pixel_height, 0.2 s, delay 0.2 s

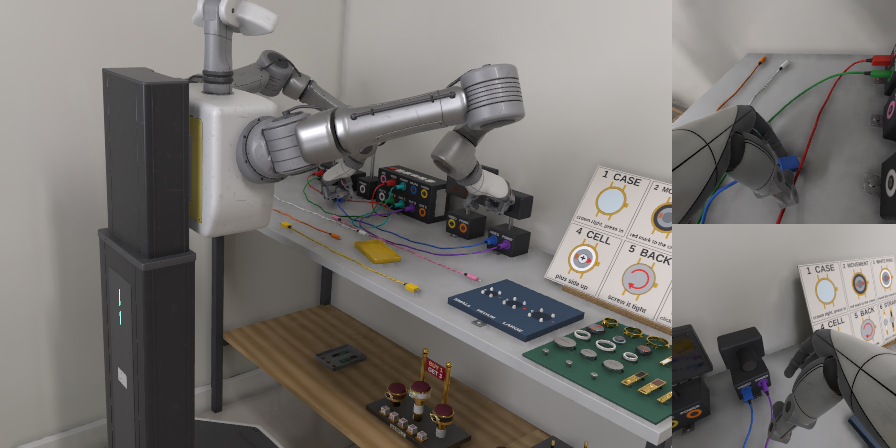R 400 509 1692, 6 81 58, 99 0 -10, 22, tips 15 24 122, 17 77 124, 7 47 80, -11 44 71. L 49 642 2128, 21 94 27, 98 -19 -11, 7, tips 17 -33 123, 19 -67 125, 7 -47 80, -11 -43 72. Base. Camera 655, 2 32 95, 100 -6 0

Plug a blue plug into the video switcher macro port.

R486208146500500500499t500500500m500500500r500500500 L338200017501500500493t501486495i502514494m500500496r500500497 B500500500
